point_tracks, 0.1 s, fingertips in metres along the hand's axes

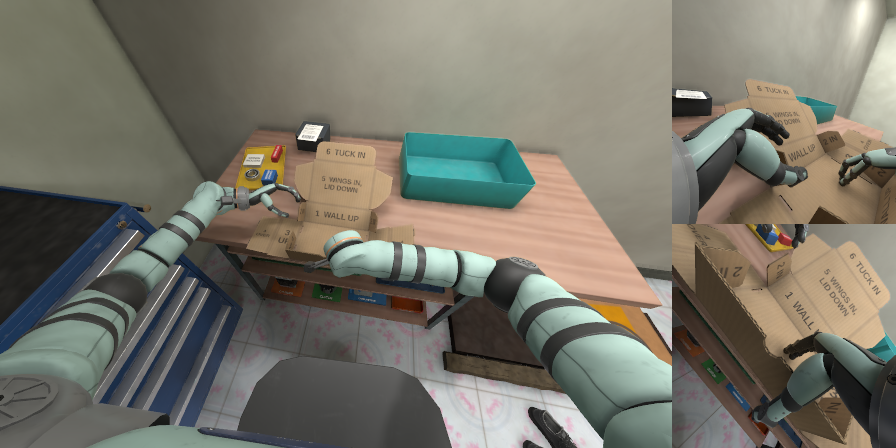R 10 98 621, 0 65 76, 2 -76 65, 81, tips 13 -7 103, 18 88 105, 3 89 105. L -127 -50 633, 83 55 13, -48 81 -34, 45, tips 13 -11 104, 18 -68 105, 3 -68 105. Base. Head 6 46. Camera 1369, -1 -61 -79
0: (339.2, 231.4, 0.530)
1: (338.6, 274.9, 0.588)
2: (338.8, 243.6, 0.654)
3 thumb: (0.013, -0.007, 0.103)
4 index: (0.018, 0.088, 0.105)
5 middle: (0.003, 0.089, 0.105)
10: (253.1, 180.8, 0.617)
11: (283.7, 214.3, 0.621)
12: (296.4, 196.4, 0.644)
13 thumb: (0.013, -0.011, 0.104)
14 index: (0.018, -0.068, 0.105)
15 middle: (0.003, -0.068, 0.105)
base: (0.000, 0.000, 0.000)
head: (0.112, 0.798)

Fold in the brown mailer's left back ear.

0: (339.9, 232.0, 0.542)
1: (339.1, 276.1, 0.594)
2: (339.2, 245.9, 0.663)
3 thumb: (0.014, -0.006, 0.103)
5 middle: (0.003, 0.097, 0.105)
10: (256.9, 189.6, 0.639)
11: (290.9, 214.0, 0.620)
12: (300.5, 196.5, 0.653)
13 thumb: (0.013, -0.010, 0.104)
head: (0.111, 0.798)
